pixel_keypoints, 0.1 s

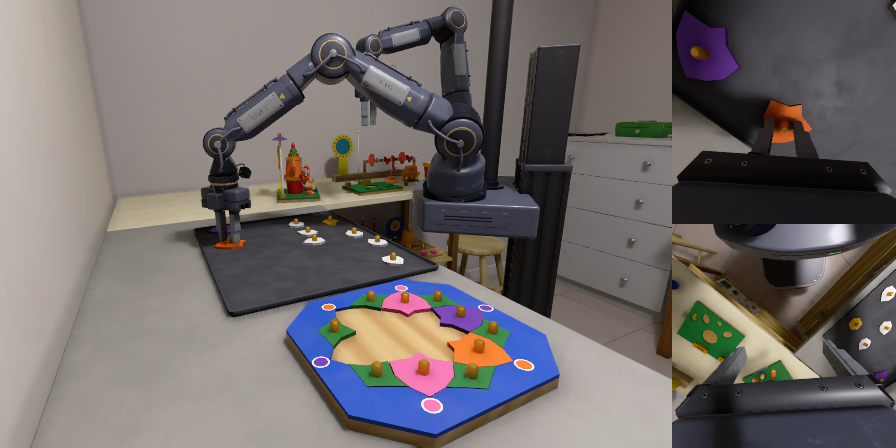R 109 -334 1258, 2 96 27, -30 27 -92, 110. L -258 31 932, 2 96 27, 89 11 -43, 28. Base. Camera 304, -2 -96 -27

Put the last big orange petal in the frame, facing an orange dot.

R532289500536346500527347500 L389445500397519506390517494 B500500500
